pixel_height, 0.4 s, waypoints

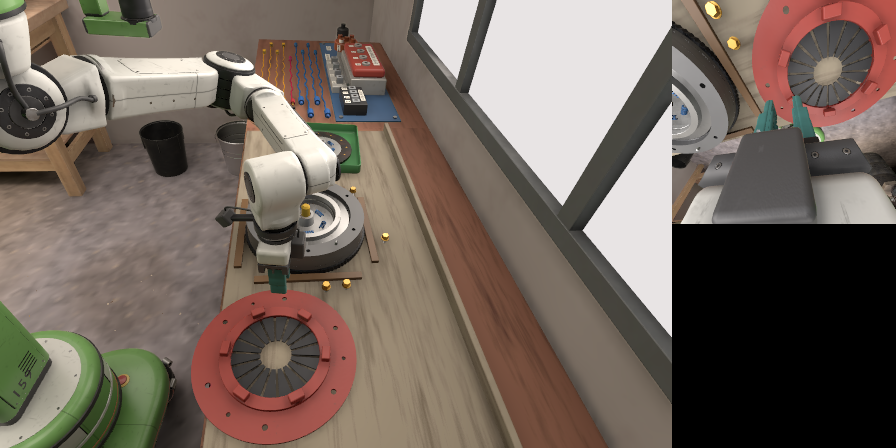R -71 553 442, 1 100 0, -6 0 -100, 25. Base. Camera 696, 4 68 73, 100 -6 0

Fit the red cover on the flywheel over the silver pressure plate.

R239362130500549500500 B500500500
